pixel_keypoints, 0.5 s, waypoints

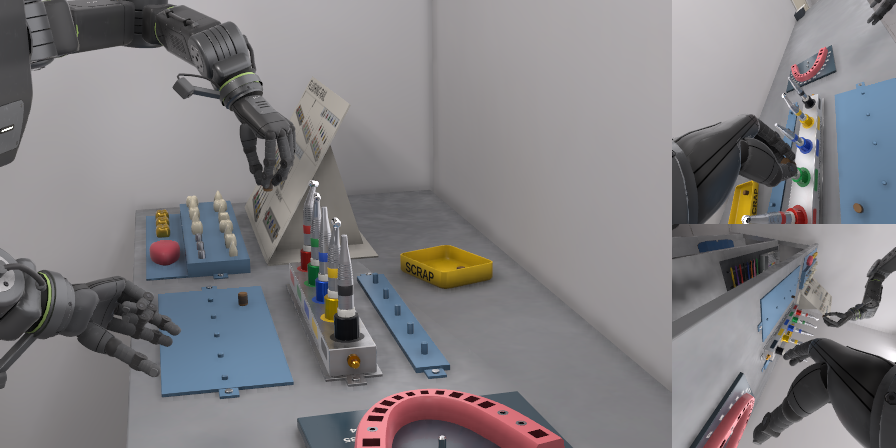R -181 130 1118, 88 46 11, 1 -25 97, 81, tips 12 -10 103, 20 89 104, 5 90 105, -8 34 55, -18 32 50. L -101 -65 1555, 3 97 24, -75 -14 65, 5, tips 12 -30 104, 18 -45 106, 3 -50 105, -11 -41 103, -23 -43 92. Base. Camera 514, -3 -97 -25

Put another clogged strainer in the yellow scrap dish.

R218608500t500500500i500500500m500499500l500500500 L518268543513389538527389547t501492498i500505499m500504498l500500500 B500500500
